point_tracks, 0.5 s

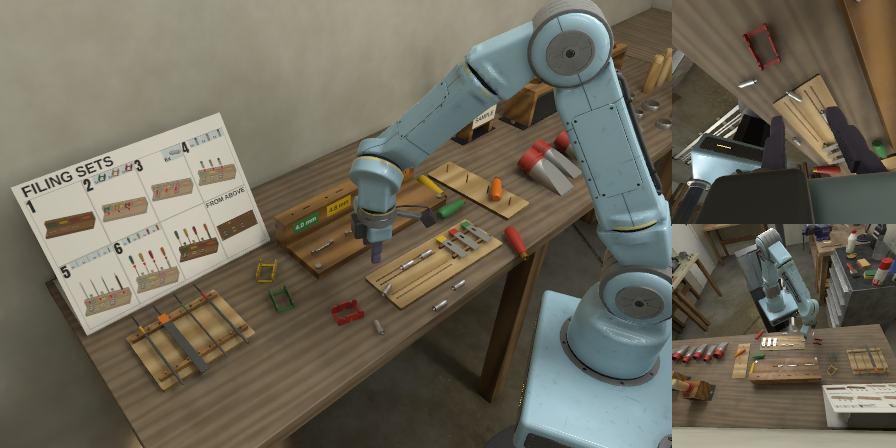R 72 57 1017, 1 77 63, -25 -61 75, 43. Camera 819, -1 -77 -63
0: (376.4, 202.1, 0.941)
1: (379.2, 265.2, 0.993)
2: (369.1, 243.0, 1.040)

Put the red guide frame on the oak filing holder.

0: (352.6, 255.4, 0.948)
1: (359.2, 314.4, 1.002)
2: (344.8, 291.4, 1.047)
